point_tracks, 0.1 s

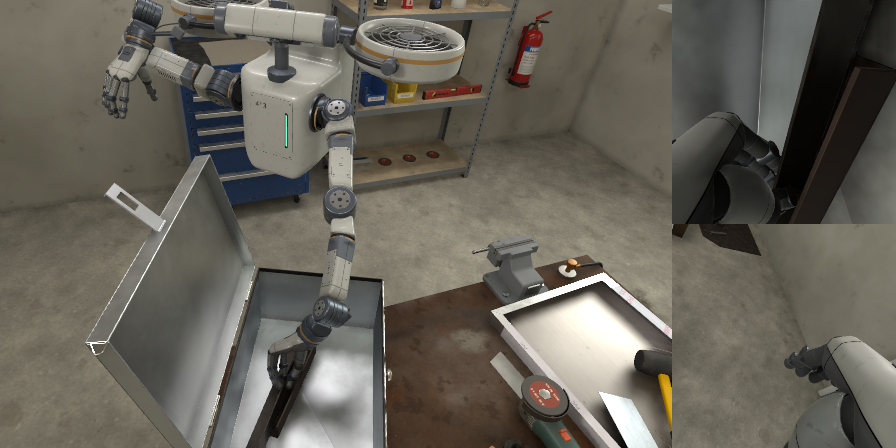R -497 -298 1155, -7 78 63, -41 55 -73, 96, tips 15 -12 123, 21 106 124, 4 106 125, -13 107 122, -28 104 102. L -116 373 1087, -12 99 6, 85 13 -51, 0, tips 16 -42 125, 21 -56 127, 3 -52 124, -11 -47 121, -27 -50 110. Camera 1815, 7 -78 -63
0: (126.3, 55.8, 1.080)
1: (152.7, 95.8, 1.197)
2: (119.4, 112.7, 1.113)
3: (0.015, -0.012, 0.123)
4: (0.021, 0.106, 0.124)
5: (0.004, 0.106, 0.125)
6: (-0.013, 0.107, 0.122)
7: (-0.028, 0.104, 0.102)
10: (291.5, 331.2, 1.081)
11: (289.2, 382.3, 1.082)
12: (282.5, 379.7, 1.092)
13: (0.016, -0.042, 0.125)
14: (0.021, -0.056, 0.127)
15: (0.003, -0.052, 0.124)
16: (-0.011, -0.047, 0.121)
17: (-0.027, -0.050, 0.110)

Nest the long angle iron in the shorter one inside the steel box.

0: (126.2, 55.9, 1.080)
1: (152.7, 95.9, 1.197)
2: (119.3, 112.7, 1.113)
10: (291.5, 331.8, 1.086)
11: (289.4, 382.6, 1.088)
12: (282.7, 380.1, 1.098)
13: (0.013, -0.083, 0.100)
14: (0.018, -0.022, 0.108)
15: (0.004, -0.043, 0.120)
16: (-0.011, -0.042, 0.118)
